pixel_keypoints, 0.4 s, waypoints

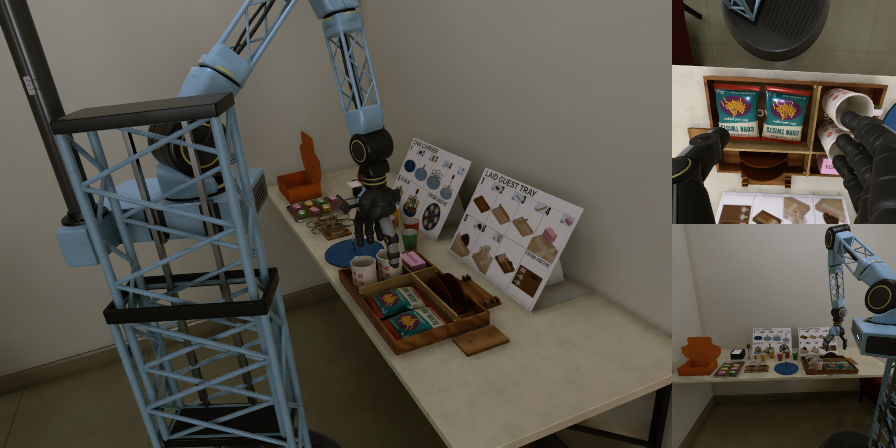R 121 62 1349, 12 91 40, -33 -35 88, 130, tips 0 -78 176, 30 75 179, 0 75 179, -30 76 178. Base. Camera 822, -12 -91 -40

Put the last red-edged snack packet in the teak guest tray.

done
